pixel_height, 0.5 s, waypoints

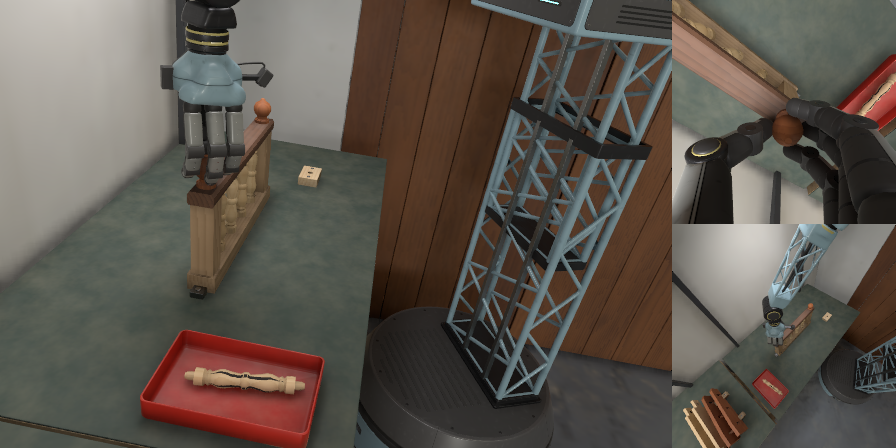R -165 338 755, 0 100 -1, 45 -1 -89, 31, tips 0 -24 174, 30 11 173, 0 30 178, -30 10 173. Camera 571, 6 49 87, 99 -13 0

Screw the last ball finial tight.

R206163234500625500485t500524490i500500501m500475493r500500500
